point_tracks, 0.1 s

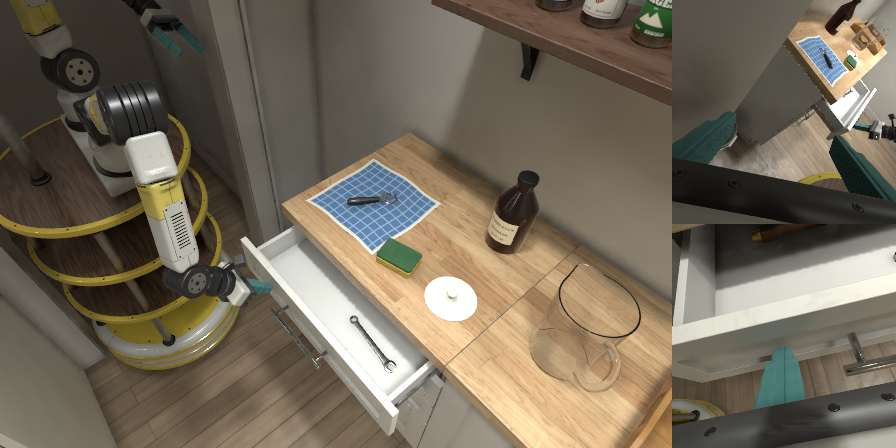R -184 169 1158, 52 21 83, 62 58 -53, 0. L -451 -534 1354, 70 70 12, -27 42 -87, 110. Camera 1018, -2 -66 -75
0: (232.4, 283.0, 1.059)
1: (262.8, 284.7, 1.164)
2: (266.9, 289.7, 1.153)
10: (158.6, 19.3, 1.339)
11: (175.8, 50.6, 1.298)
12: (199.3, 47.3, 1.411)

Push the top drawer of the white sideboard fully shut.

0: (249.5, 272.3, 1.078)
1: (277.9, 274.5, 1.183)
2: (282.2, 279.5, 1.172)
10: (158.7, 19.3, 1.339)
11: (175.8, 50.6, 1.298)
12: (199.4, 47.3, 1.411)
